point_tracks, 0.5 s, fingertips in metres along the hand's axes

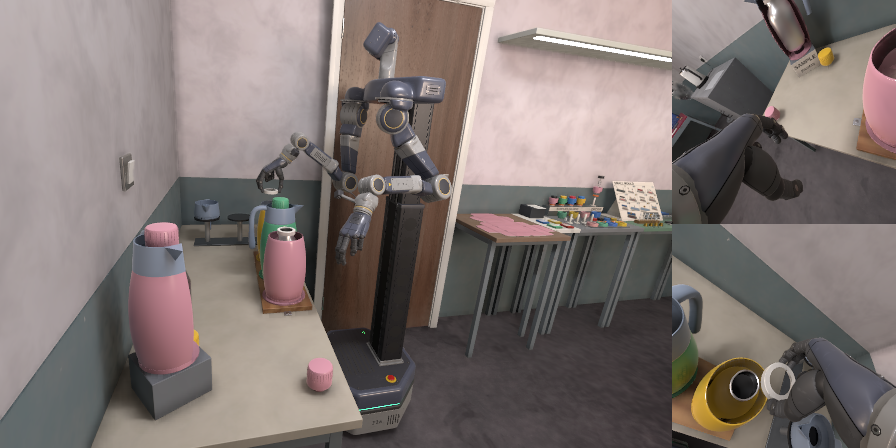R -275 -146 1525, -8 95 29, -97 -1 -23, 54, tips 15 13 125, 24 82 125, 7 82 125, -10 43 56, -22 41 51. L 35 100 1119, -7 95 29, 45 -23 86, 67, tips 15 -6 124, 24 -87 125, 7 -87 125, -10 -41 65, -22 -39 59. Base. Camera 635, 8 -95 -29
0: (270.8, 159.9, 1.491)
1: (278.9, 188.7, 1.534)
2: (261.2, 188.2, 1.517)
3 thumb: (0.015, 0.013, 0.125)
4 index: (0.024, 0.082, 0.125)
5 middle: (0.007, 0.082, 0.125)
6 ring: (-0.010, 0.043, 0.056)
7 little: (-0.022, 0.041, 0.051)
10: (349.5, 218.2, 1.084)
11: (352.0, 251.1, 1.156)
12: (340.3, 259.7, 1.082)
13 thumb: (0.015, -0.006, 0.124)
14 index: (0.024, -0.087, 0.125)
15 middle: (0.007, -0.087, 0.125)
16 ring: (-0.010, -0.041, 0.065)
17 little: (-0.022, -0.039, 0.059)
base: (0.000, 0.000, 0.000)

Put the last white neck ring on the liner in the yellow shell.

0: (275.5, 161.8, 1.464)
1: (281.8, 190.7, 1.509)
2: (267.7, 190.8, 1.489)
3 thumb: (0.016, 0.024, 0.124)
4 index: (0.023, 0.075, 0.125)
5 middle: (0.006, 0.076, 0.124)
7 little: (-0.021, 0.041, 0.051)
10: (349.4, 218.2, 1.084)
11: (351.9, 251.1, 1.156)
12: (340.2, 259.7, 1.082)
14 index: (0.024, -0.088, 0.125)
17 little: (-0.021, -0.039, 0.059)
